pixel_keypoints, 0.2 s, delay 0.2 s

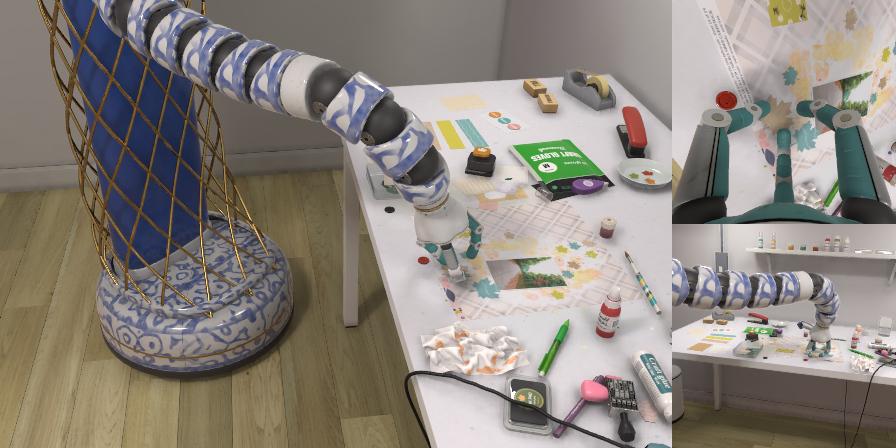R 208 63 1291, 37 65 67, 80 14 -58, 35, tips 0 -26 147, 22 13 147, -22 13 146. Camera 1547, 0 -83 -56

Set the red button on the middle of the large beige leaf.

R601481498604547499637555497t500497500i503502500m498502500
